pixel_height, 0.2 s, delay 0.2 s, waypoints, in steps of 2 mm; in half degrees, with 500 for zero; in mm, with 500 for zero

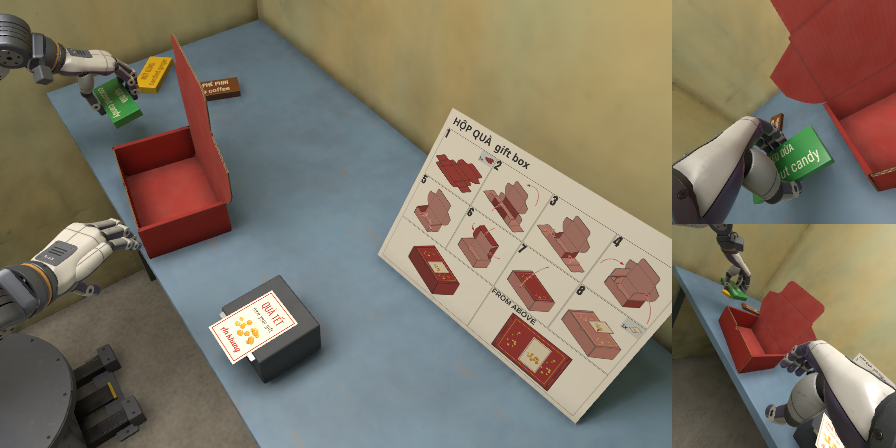R -348 644 476, 14 92 37, 33 -39 86, 60, tips 15 9 125, 21 84 125, 4 84 126, -12 85 122, -28 87 109. L -460 682 931, 14 98 10, -82 17 -55, 54, tips 15 -10 124, 21 -79 126, 4 -79 125, -12 -80 122, -28 -74 109. Camera 1604, 0 76 65, 100 1 0

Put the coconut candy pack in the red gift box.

R103264480500500500501t500500500i500500500m500500500r500500500l500500500 L121107462500502500484t500473496i500514498m501510498r500503500l500500500
